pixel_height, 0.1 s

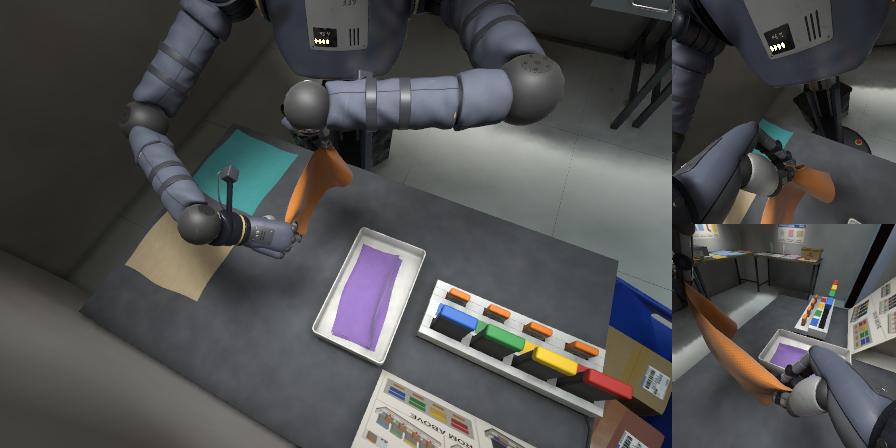R -145 709 379, 15 85 51, 94 4 -35, 0, tips 16 38 125, 26 50 126, 4 47 126, -10 43 56, -22 42 51. L -62 576 511, 19 98 3, 46 -6 -89, 0, tips 15 -39 123, 24 -51 126, 5 -49 125, -10 -43 56, -22 -42 51. Base. Camera 891, -5 88 48, 100 6 0

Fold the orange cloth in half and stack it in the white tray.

R288233179490502504500t501521493i495490496m501491495r500500500l500500500 L322146299498491504500t502483493i497510496m500508495r500500500l501500501 B500500500
